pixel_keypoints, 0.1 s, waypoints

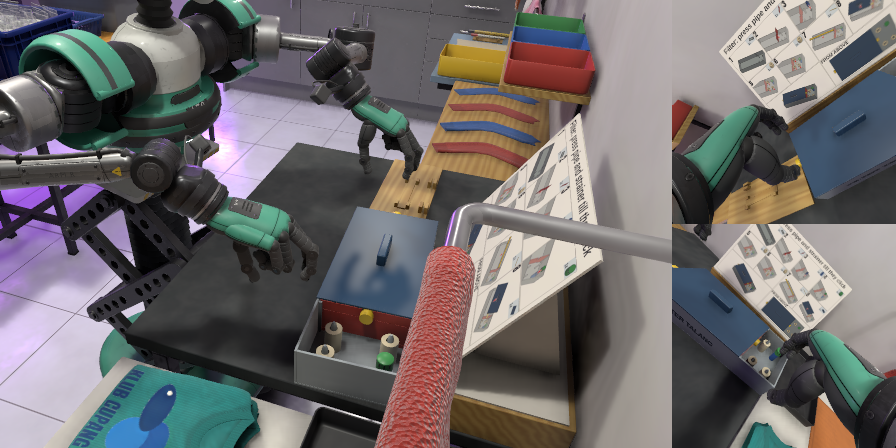R -80 66 749, 17 81 55, 98 -11 -14, 60, tips 15 10 125, 23 84 125, 6 84 125, -10 40 66, -21 39 60. L 96 -103 987, 8 85 52, -94 -11 31, 60, tips 15 -10 124, 23 -84 125, 6 -85 125, -9 -40 66, -21 -39 60. Base. Camera 664, 4 -82 -57

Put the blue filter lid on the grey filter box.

R412454492406567494463558493t500500500i500500500m500500500r500500500l500501500 L551307528530394527573400528t500500500i500500500m500500500r500500499l499499499 B500500500
